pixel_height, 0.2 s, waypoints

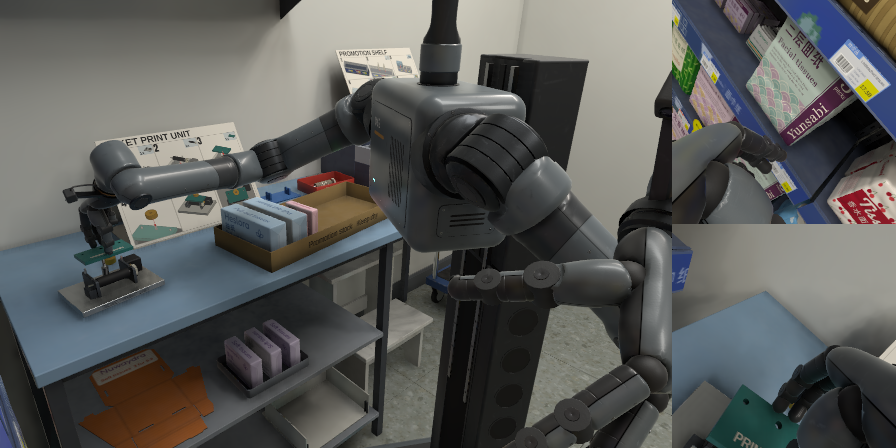R -503 429 902, 0 100 0, -75 0 67, 38, tips 16 18 123, 26 71 125, 6 74 125, -14 43 57. L 98 193 232, -91 40 11, -7 -41 91, 96, tips 17 13 122, 29 -106 123, 6 -107 125, -18 -107 121. Camera 542, 0 39 92, 100 0 0

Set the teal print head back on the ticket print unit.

R101244110501500501485t502518496i499492498m500489497r500500500 L490365349
